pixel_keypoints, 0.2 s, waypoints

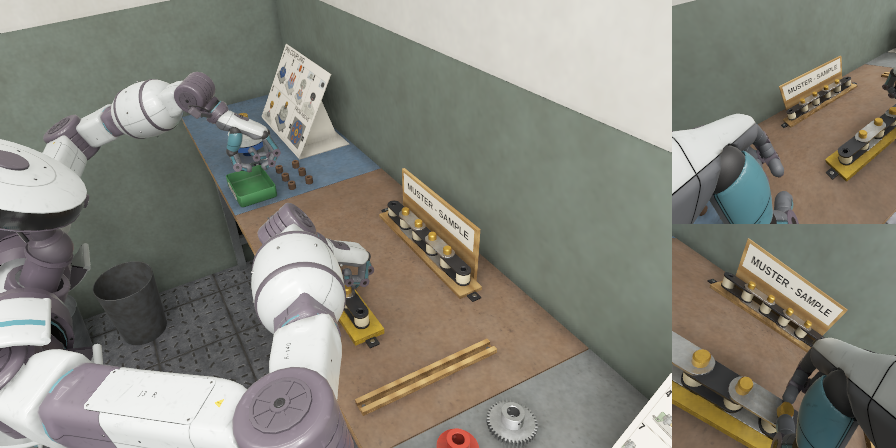R 28 149 1139, 10 81 57, 91 -31 28, 7, tips 23 38 133, 27 74 135, 9 55 79. L -209 -142 1387, 15 92 35, -98 19 -8, 11, tips 24 -36 133, 26 -80 135, 9 -54 93. Base. Camera 1693, -10 -81 -58

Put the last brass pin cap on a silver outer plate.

R507535500505604499518596501t500499500i500502500m500500500 L412353500415421500428418500t500500500i500500500m500500500 B500500500
